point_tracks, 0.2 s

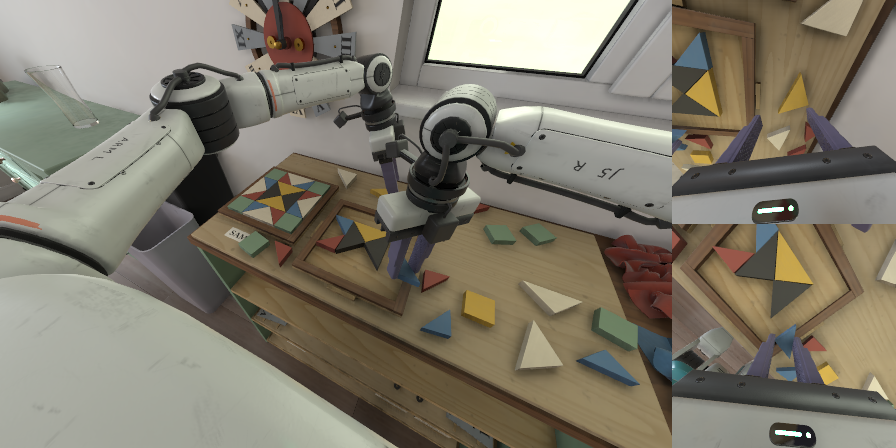R 125 80 412, 1 70 71, 96 -21 20, 33. L 151 -96 579, 33 69 64, 16 -71 68, 83. Base. Head 27 46. Camera 424, 0 -69 -72
0: (420.2, 220.0, 0.326)
1: (389.8, 269.9, 0.407)
2: (415.6, 262.9, 0.417)
10: (384.3, 143.0, 0.502)
11: (393.0, 174.4, 0.614)
12: (393.6, 198.5, 0.544)
base: (0.000, 0.000, 0.000)
head: (0.469, 0.808)

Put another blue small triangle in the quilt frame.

0: (406.0, 212.6, 0.342)
1: (380.2, 261.5, 0.423)
2: (402.5, 255.2, 0.433)
10: (391.7, 143.6, 0.510)
11: (395.5, 173.0, 0.627)
12: (402.6, 196.9, 0.556)
head: (0.471, 0.806)
